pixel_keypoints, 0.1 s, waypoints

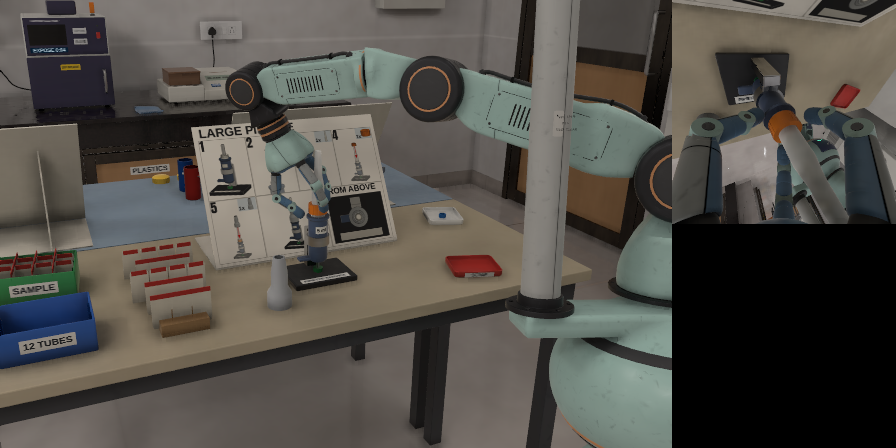R -40 -38 1266, 45 84 29, 89 -41 -20, 52, tips 0 -34 146, 30 17 146, -30 17 147. Base. Camera 555, 1 -94 -35

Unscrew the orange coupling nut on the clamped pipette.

R449388501464480500493460501t500505500i496498500m504498500 B501500500
